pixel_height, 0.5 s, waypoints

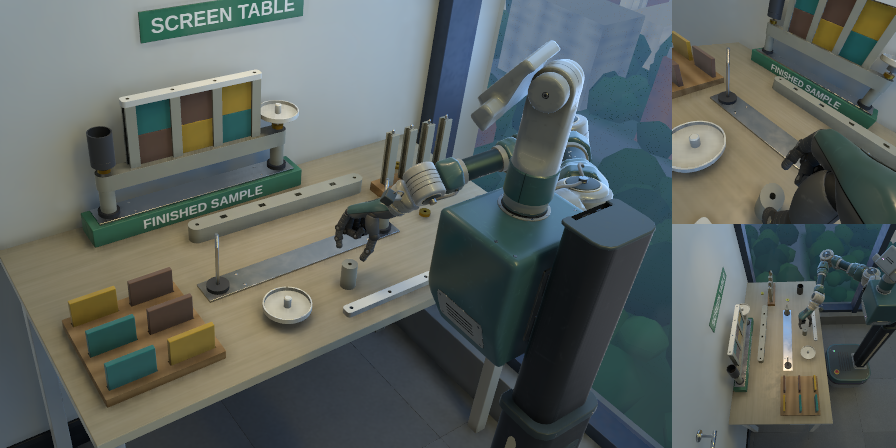R 107 973 1268, -21 94 -26, -79 0 62, 31, tips 16 15 124, 15 79 125, 6 43 74, -10 40 66, -22 39 60. Base. Camera 1073, 4 58 81, 100 -7 0

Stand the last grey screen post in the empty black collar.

R349263057499499499493t500505500i500495500m500500500r500500500l500500500 B500500500
